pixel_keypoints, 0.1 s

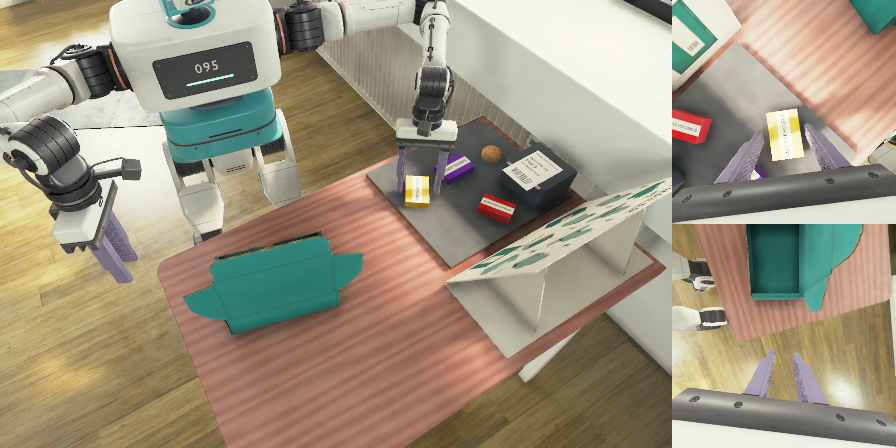R -357 71 779, 5 66 75, 11 74 -67, 34. L 198 -89 1101, 0 78 62, -99 -7 9, 76. Base. Camera 1608, -3 -60 -80

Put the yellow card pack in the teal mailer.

R259490500 L587379503561443503601446503 B500500500
